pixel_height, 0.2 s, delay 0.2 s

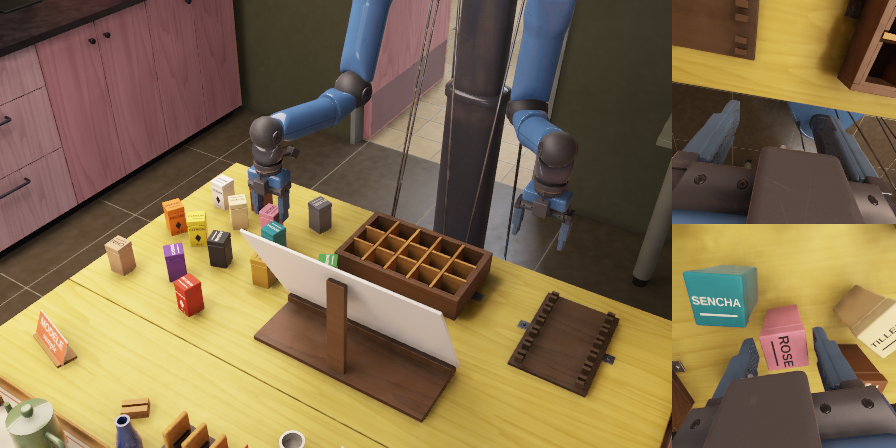R -160 1000 1396, 0 100 0, -88 0 48, 62. L 456 946 1230, 0 100 0, -84 0 54, 94. Base. Camera 1074, 0 60 80, 100 0 0

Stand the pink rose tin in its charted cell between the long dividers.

R270211074500500500460 B500500500
